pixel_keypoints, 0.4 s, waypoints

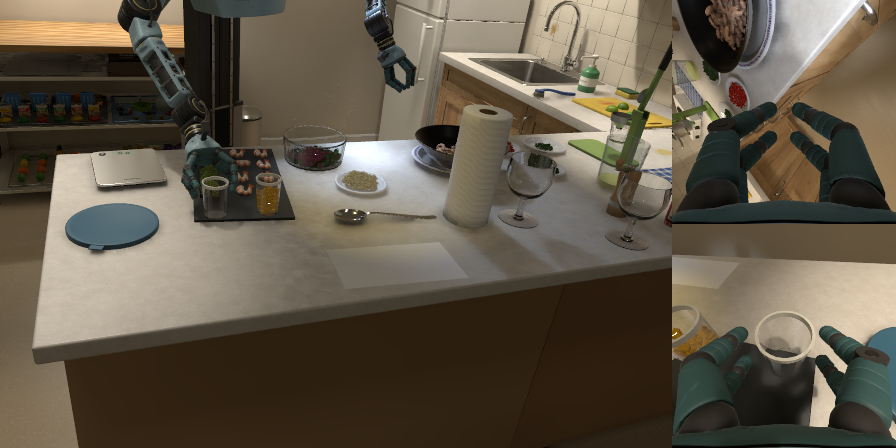R -279 -86 1338, 35 84 -42, -88 15 -44, 74, tips 19 -45 131, 19 45 131, -19 45 131, -19 -45 131. L 232 -465 1956, 44 88 17, -75 26 60, 15, tips 19 16 131, 19 -15 131, -19 -16 131, -19 15 131. Base. Camera 1570, 9 -88 -47

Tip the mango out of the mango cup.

R360344501394399503351407500t500500500i500501500m500500500r500500500 L553243500563295500572289500t500500500i500500500m500500500r500500500 B500500500
